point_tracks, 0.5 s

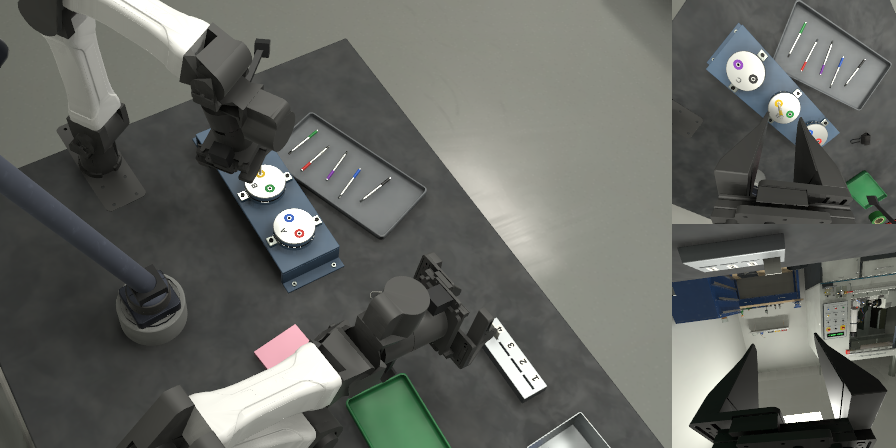R 187 124 1333, 79 -29 53, -57 -66 48, 75. L -114 -128 1458, 9 39 92, 90 35 -24, 38. Camera 1306, 5 -54 -84
0: (405.0, 344.6, 1.269)
1: (493.4, 338.2, 1.310)
2: (449.3, 289.1, 1.356)
10: (244.9, 97.0, 1.348)
11: (276.2, 144.1, 1.451)
12: (242.2, 131.4, 1.465)

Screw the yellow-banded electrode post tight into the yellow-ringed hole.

0: (405.0, 344.6, 1.269)
1: (493.4, 338.1, 1.310)
2: (449.2, 289.1, 1.356)
10: (256.5, 89.7, 1.359)
11: (276.7, 144.8, 1.459)
12: (239.8, 136.7, 1.463)
